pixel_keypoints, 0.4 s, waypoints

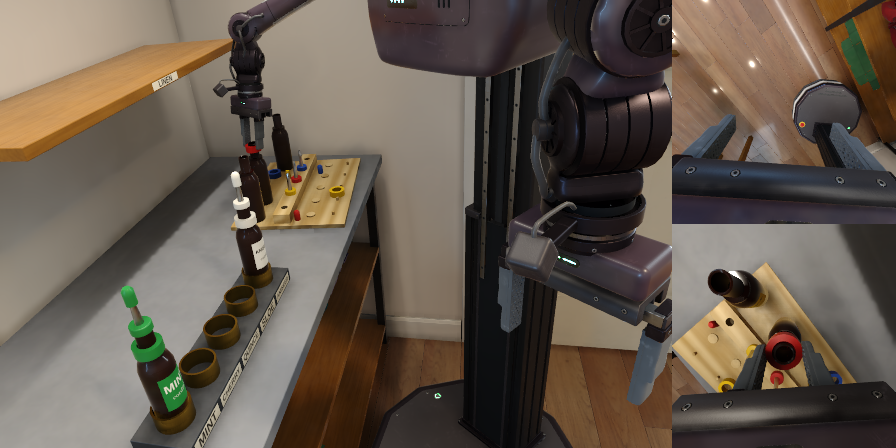R -218 -213 1345, 0 93 38, -75 -25 61, 40. L 207 110 453, 12 86 49, -61 -33 72, 110. Base. Camera 637, -11 -86 -49

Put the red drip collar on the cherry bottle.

R415319507427391503410384510 L749510501670632501808743501 B500500500
